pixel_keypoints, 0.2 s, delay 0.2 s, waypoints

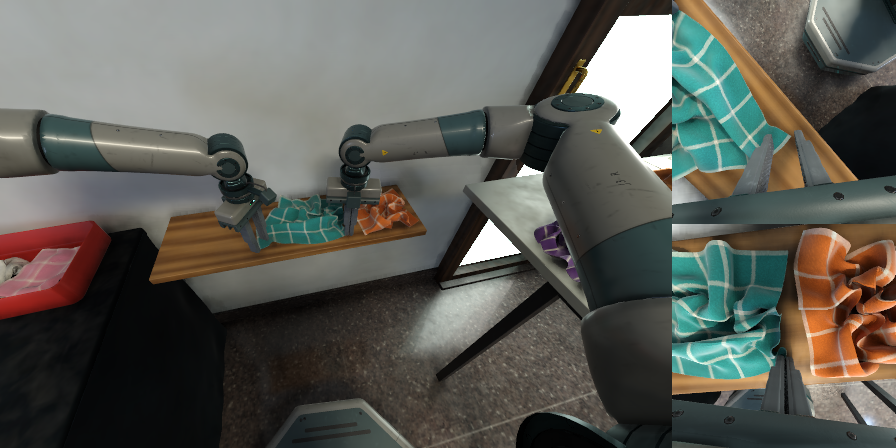R 37 17 692, -3 69 72, 100 3 1, 2. L -206 48 650, 1 67 74, -34 70 -63, 33. Base. Head -6 46. Camera 523, 0 -70 -72

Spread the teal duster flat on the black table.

R515461502510509502515508502 L411483515418540513429518513 B500500500
